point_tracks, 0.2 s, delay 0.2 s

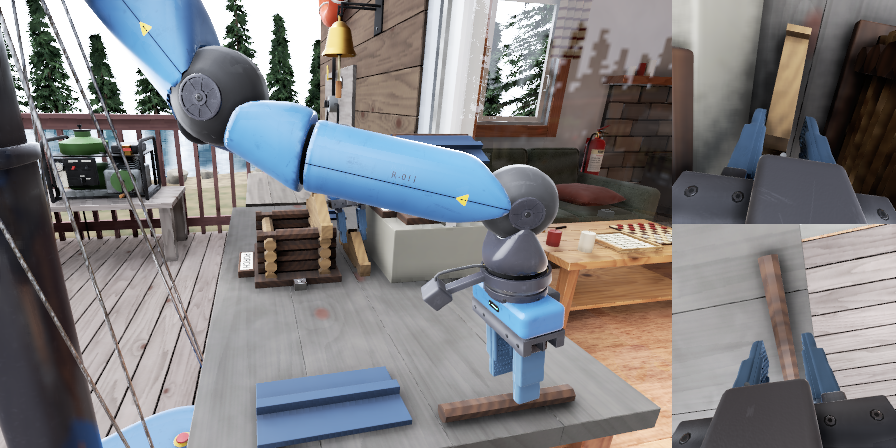R 215 185 453, 15 93 34, 21 30 -93, 36. L 41 28 888, 11 98 16, -97 14 -17, 37. Base. Camera 362, 2 -95 -31
0: (513.4, 289.8, 0.412)
1: (498.0, 360.8, 0.479)
2: (528.2, 392.5, 0.427)
10: (346.6, 184.6, 0.869)
11: (340.6, 236.6, 0.883)
12: (363.5, 233.1, 0.893)
base: (0.000, 0.000, 0.000)

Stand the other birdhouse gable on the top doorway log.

0: (512.9, 289.7, 0.413)
1: (497.8, 360.7, 0.479)
2: (528.0, 392.4, 0.427)
10: (346.6, 185.6, 0.870)
11: (348.2, 236.4, 0.887)
12: (356.3, 235.2, 0.891)
